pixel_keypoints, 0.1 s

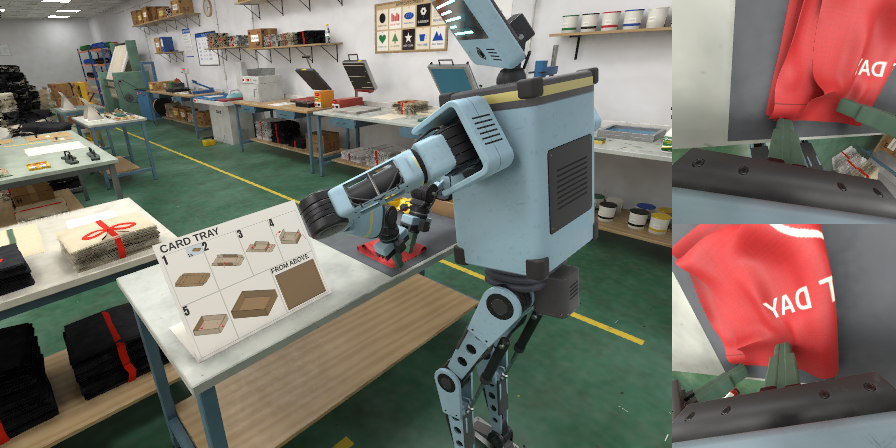R 255 89 1419, -22 96 18, 73 4 68, 0. L 208 128 1337, 33 73 59, 69 -62 38, 0. Base. Camera 1474, -5 -92 -40

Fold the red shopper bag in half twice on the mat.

R580488501569537499574537504 L552519501565553502559562499
